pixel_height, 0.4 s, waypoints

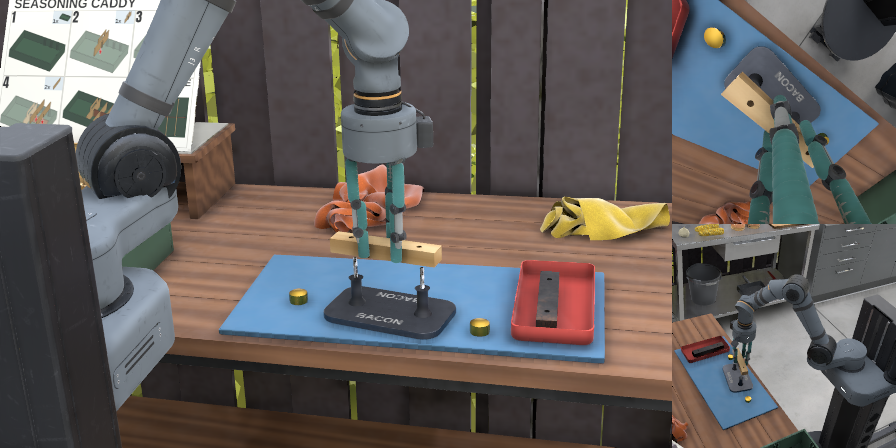R 39 549 1270, 1 100 0, -44 0 -90, 41. Camera 674, -2 37 93, 100 5 0

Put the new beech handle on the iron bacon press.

R386248118500500501496
